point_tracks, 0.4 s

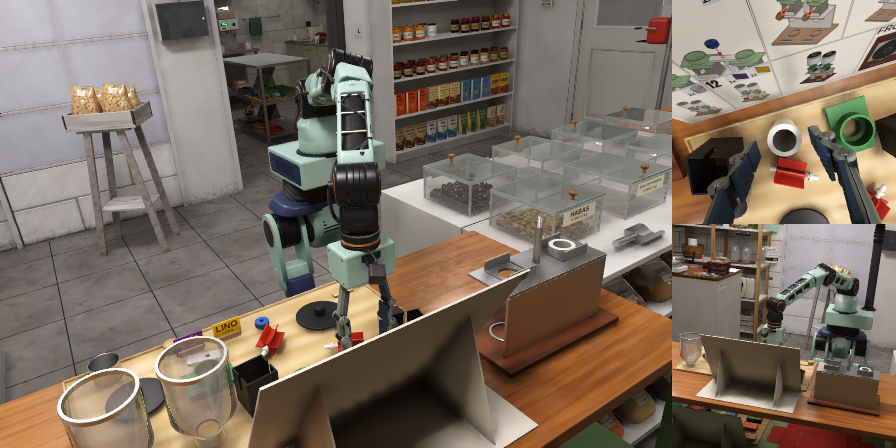R 53 195 905, 7 91 40, -87 26 -42, 67. Base. Camera 647, -8 -91 -41
0: (361.7, 275.0, 0.856)
1: (385.9, 326.6, 0.923)
2: (343.9, 344.0, 0.886)
base: (0.000, 0.000, 0.000)

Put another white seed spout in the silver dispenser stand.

0: (361.6, 283.2, 0.865)
1: (385.5, 333.9, 0.932)
2: (343.9, 351.3, 0.895)
